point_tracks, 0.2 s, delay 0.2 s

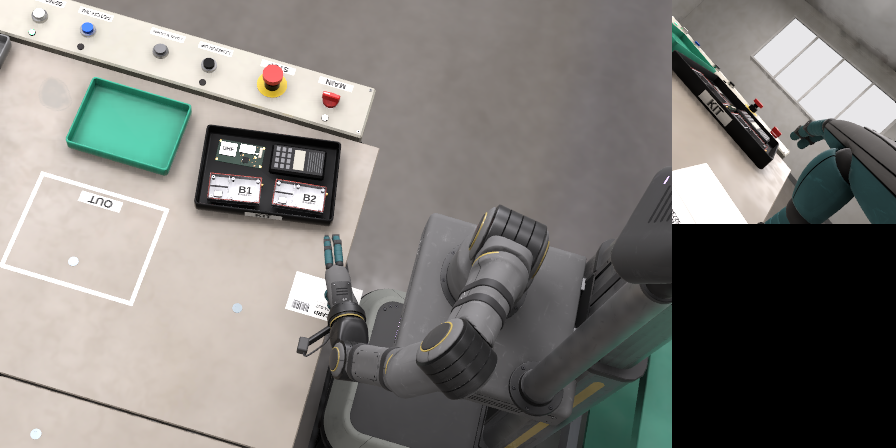R -11 85 1781, -13 -20 97, -1 -98 -20, 81, tips 12 -23 97, 18 101 97, 3 101 99. Camera 1708, 10 -40 -91
0: (338.0, 287.7, 1.665)
1: (329.2, 297.4, 1.791)
2: (328.7, 243.1, 1.771)
3: (0.012, -0.023, 0.097)
4: (0.018, 0.101, 0.097)
5: (0.003, 0.101, 0.099)

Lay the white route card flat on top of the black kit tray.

0: (352.0, 346.2, 1.644)
1: (342.0, 343.5, 1.772)
2: (342.4, 291.2, 1.741)
3: (0.013, -0.014, 0.101)
4: (0.018, 0.081, 0.105)
5: (0.004, 0.081, 0.105)
